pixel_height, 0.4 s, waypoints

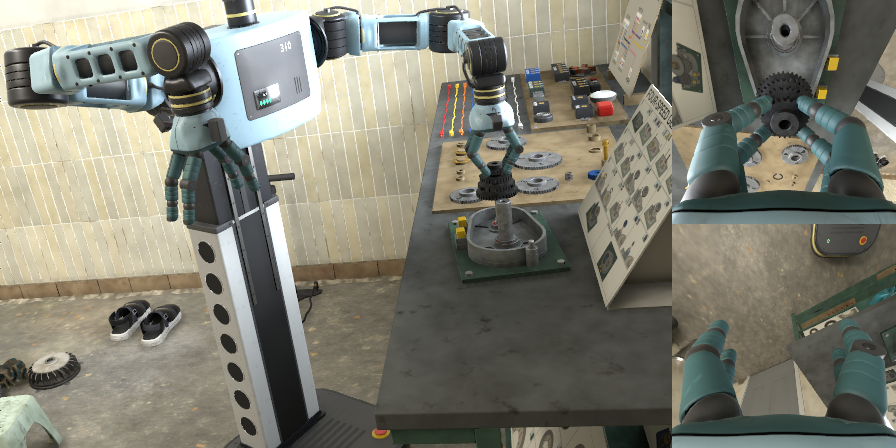R -242 363 1070, 0 100 0, 63 0 77, 112, tips 19 -66 131, 19 66 131, -19 66 131, -19 -66 131. L 241 517 1459, 0 100 0, -100 0 4, 22, tips 19 20 130, 19 -19 130, -19 -21 131, -19 22 130. Base. Camera 677, -6 37 93, 99 16 0

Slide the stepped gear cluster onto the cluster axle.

R212196314 L496189108500500500485t498481492i504533482m504535480r504464480 B500500500
